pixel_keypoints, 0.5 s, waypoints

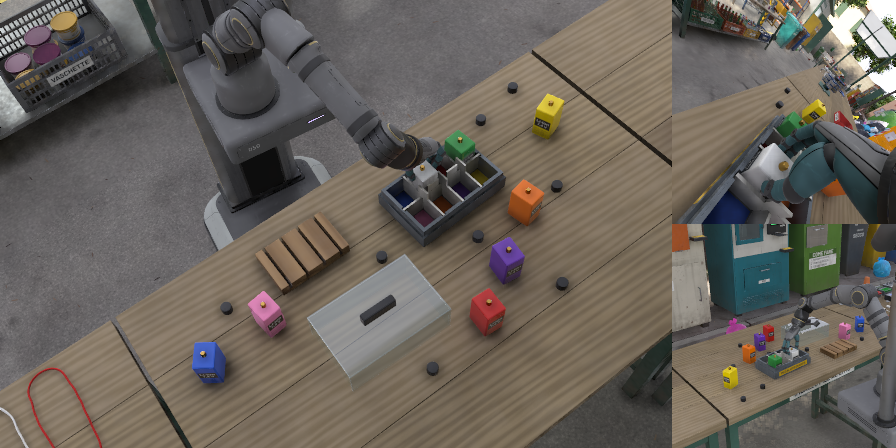R 171 -108 1454, 9 51 86, 79 -56 25, 36, tips 13 14 105, 20 63 105, 5 63 106. Base. Camera 1285, -10 -51 -85

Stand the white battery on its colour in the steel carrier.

R585362500572431499597404501t500493500i500507500m500508500
